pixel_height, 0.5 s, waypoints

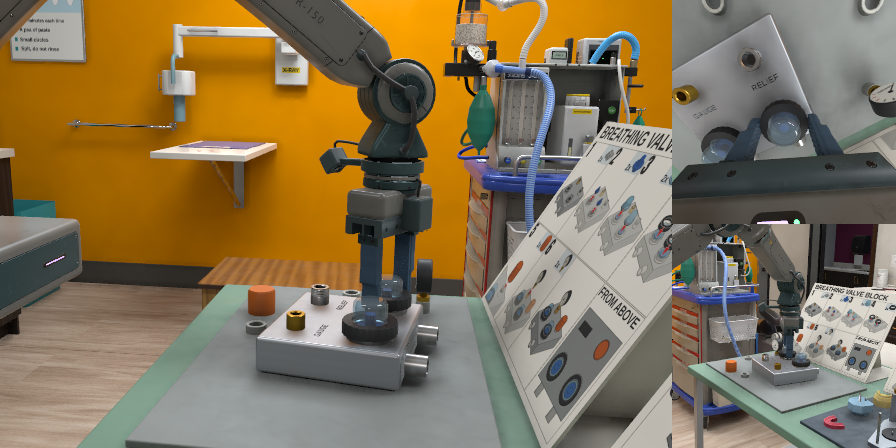R 65 219 708, 0 100 0, 59 0 81, 57. Base. Camera 290, 1 20 98, 100 -3 0

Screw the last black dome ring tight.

R386290071500629500497
